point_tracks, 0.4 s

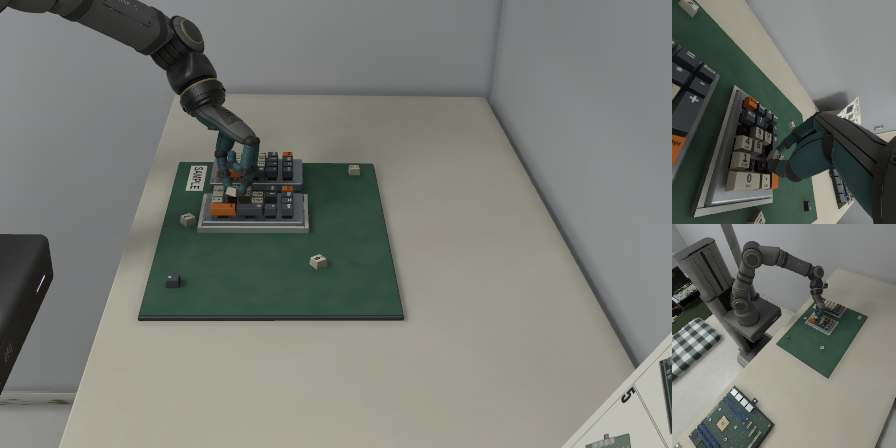R -143 -56 1229, -7 97 21, 87 17 -47, 4, tips 13 28 104, 13 52 106, 6 37 57. Base. Camera 607, 3 -88 -48
0: (238.4, 98.7, 1.204)
1: (227.4, 182.5, 1.235)
2: (241.1, 185.0, 1.223)
3: (0.013, 0.028, 0.104)
4: (0.013, 0.052, 0.106)
5: (0.006, 0.037, 0.057)
base: (0.000, 0.000, 0.000)

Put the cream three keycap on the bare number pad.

0: (226.8, 106.7, 1.171)
1: (222.5, 186.5, 1.228)
2: (236.7, 186.7, 1.228)
3: (0.013, 0.037, 0.102)
4: (0.014, 0.042, 0.103)
5: (0.006, 0.037, 0.055)
